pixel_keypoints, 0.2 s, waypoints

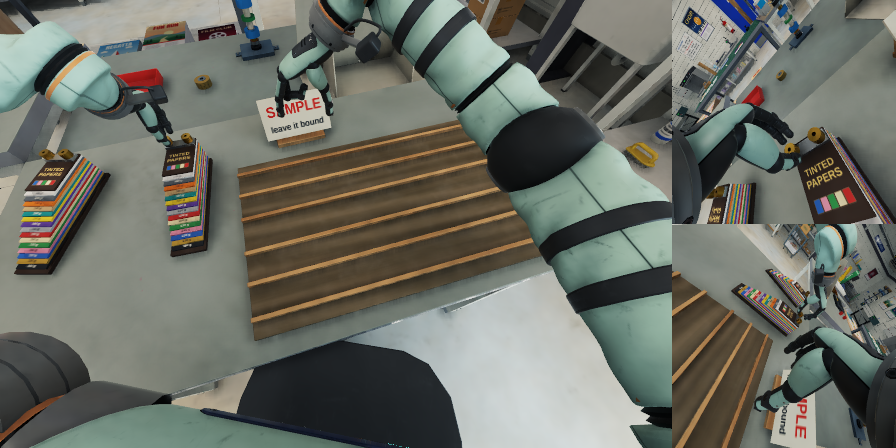R -55 -199 424, 3 48 87, -100 3 2, 50, tips 13 -3 104, 12 82 105, 5 36 62. L -344 -179 484, 3 49 87, 38 80 -46, 22, tips 13 -22 104, 20 -57 105, 5 -57 105. Base. Head 9 49. Camera 424, -3 -49 -87

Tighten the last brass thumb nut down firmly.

R455209500487329500450331500t499501500i500500500m500501499 L278269487331370495324356484t500500500i500500500m500500500 B500500500
